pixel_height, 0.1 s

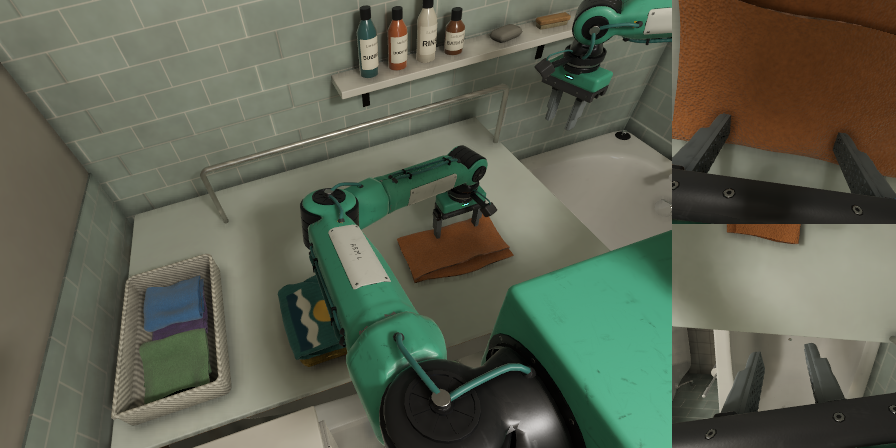R 426 535 732, 0 100 1, -52 -1 85, 39. L 216 797 669, 0 100 -1, -96 0 -29, 98. Base. Camera 820, -10 74 67, 99 13 0

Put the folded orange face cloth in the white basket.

R560118285 L455225026 B500500500
